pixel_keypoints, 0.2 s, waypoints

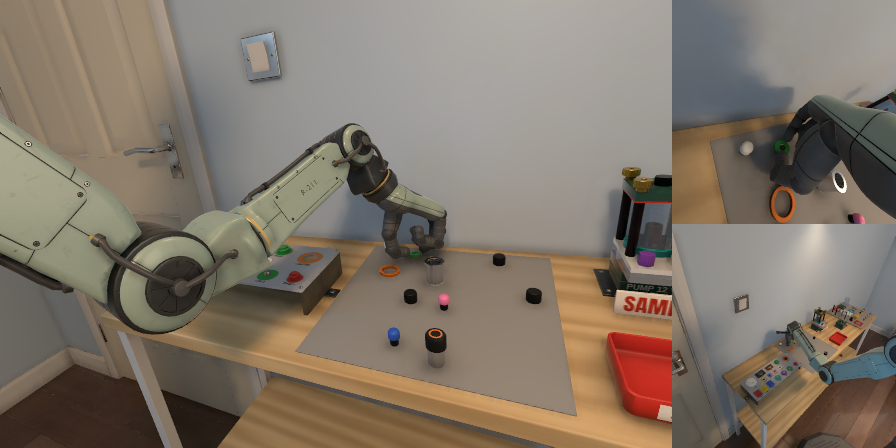R 157 63 709, 12 93 35, 96 -20 20, 9, tips 23 35 129, 24 75 131, 8 52 82, -13 49 73. Camera 333, -12 -93 -35

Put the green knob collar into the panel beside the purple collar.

R573434481571526483580523481t500503499i500497499m500500497r500500498
